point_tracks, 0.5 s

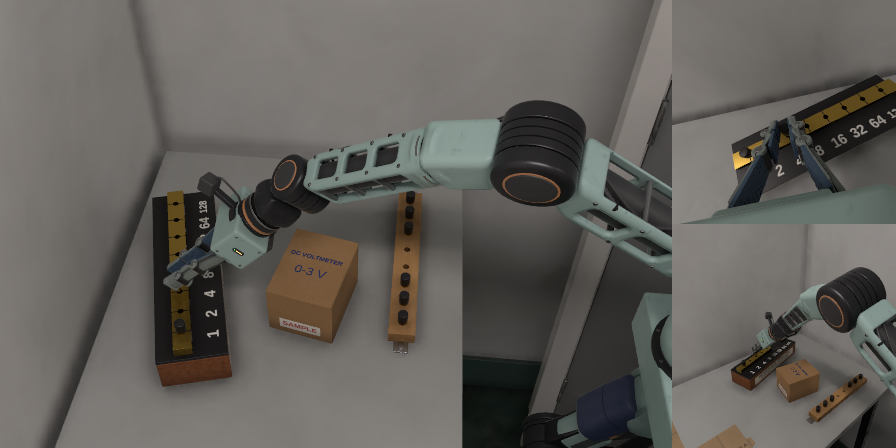R -243 75 1276, -71 46 54, 5 -72 69, 16. Base. Camera 1907, 0 -69 -72
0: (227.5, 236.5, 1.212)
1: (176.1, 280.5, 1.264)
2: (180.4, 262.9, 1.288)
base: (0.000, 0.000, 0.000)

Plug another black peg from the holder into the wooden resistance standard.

0: (228.4, 242.2, 1.221)
1: (178.3, 281.7, 1.279)
2: (180.6, 271.9, 1.293)
